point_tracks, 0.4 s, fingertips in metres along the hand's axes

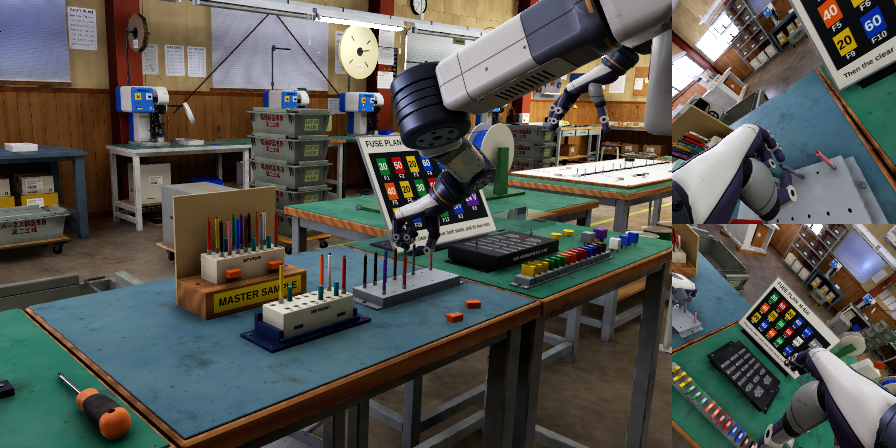R 545 -220 1363, -2 98 20, -80 -13 58, 96, tips 15 -12 123, 21 106 124, 4 106 125, -13 107 122, -28 104 102. L 154 61 1236, -9 97 25, 83 21 -52, 6, tips 17 -32 107, 18 -62 108, 6 -44 74, -10 -41 66, -22 -39 60. Base. Camera 372, 2 -98 -20
0: (583.3, 70.0, 1.339)
1: (605.4, 126.1, 1.329)
2: (551.9, 124.0, 1.397)
3 thumb: (0.015, -0.012, 0.123)
4 index: (0.021, 0.106, 0.124)
5 middle: (0.004, 0.106, 0.125)
6 ring: (-0.013, 0.107, 0.122)
7 little: (-0.028, 0.104, 0.102)
10: (418.1, 195.2, 1.207)
11: (416.5, 254.3, 1.229)
12: (405.2, 251.3, 1.243)
13 thumb: (0.017, -0.032, 0.107)
14 index: (0.018, -0.062, 0.108)
15 middle: (0.006, -0.044, 0.074)
16 ring: (-0.010, -0.041, 0.066)
17 little: (-0.022, -0.039, 0.060)
base: (0.000, 0.000, 0.000)

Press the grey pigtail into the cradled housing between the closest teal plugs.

0: (583.4, 70.1, 1.339)
1: (605.5, 126.2, 1.330)
2: (551.9, 124.2, 1.397)
10: (418.2, 195.1, 1.207)
11: (415.3, 253.9, 1.231)
12: (406.6, 251.5, 1.241)
13 thumb: (0.017, -0.037, 0.107)
14 index: (0.019, -0.057, 0.108)
17 little: (-0.021, -0.039, 0.060)
